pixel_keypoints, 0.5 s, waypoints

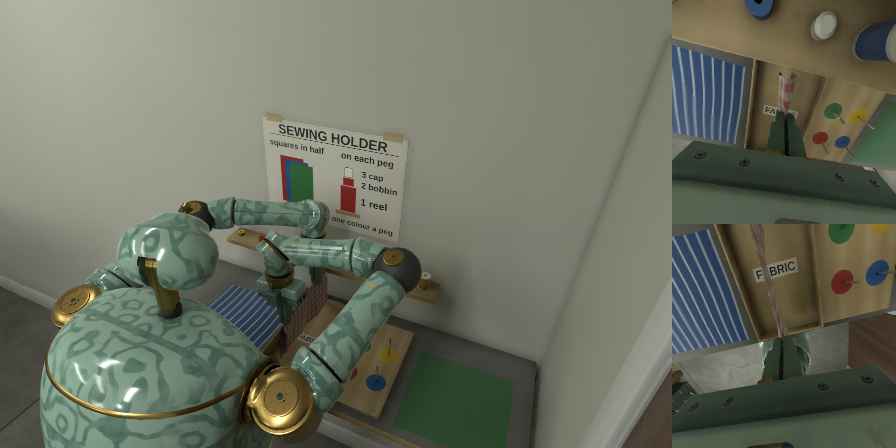R -127 237 1073, 3 86 52, 90 20 -39, 2. L -55 156 1203, 3 86 51, 91 20 -37, 2. Base. Camera 1749, 1 -85 -53

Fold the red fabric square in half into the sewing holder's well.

R461599489464654486470657488 L493541492498594493494593490
